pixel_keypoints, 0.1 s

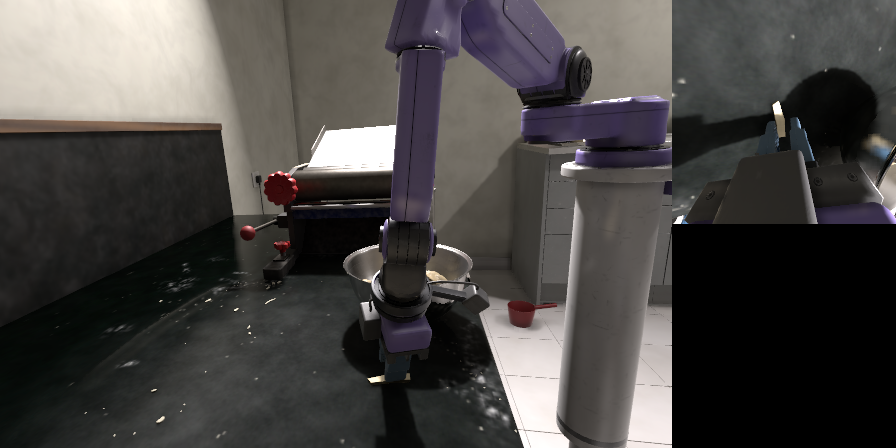R 79 193 501, 2 81 58, -14 -58 81, 20. Camera 346, -8 -97 -24

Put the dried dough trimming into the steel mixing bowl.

R558601531561727484551686505
